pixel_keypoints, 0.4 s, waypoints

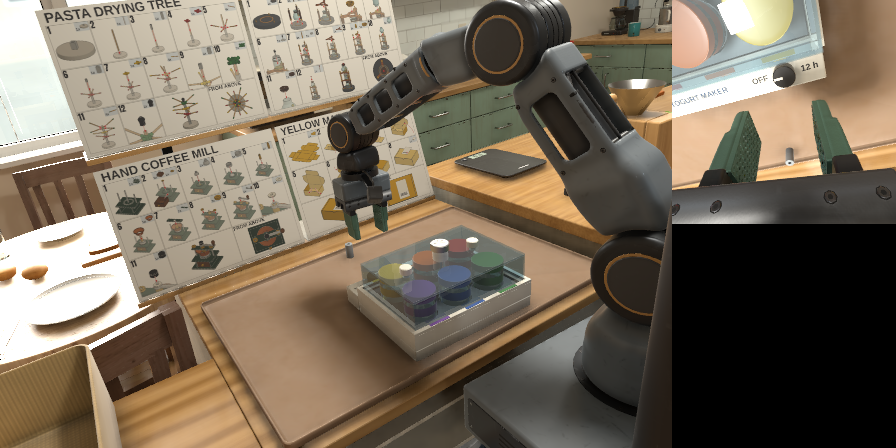R 61 6 925, 16 93 34, -92 27 -29, 47. Base. Camera 552, -13 -90 -41

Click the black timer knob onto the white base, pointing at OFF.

R522373465555455482501477466 B500500500
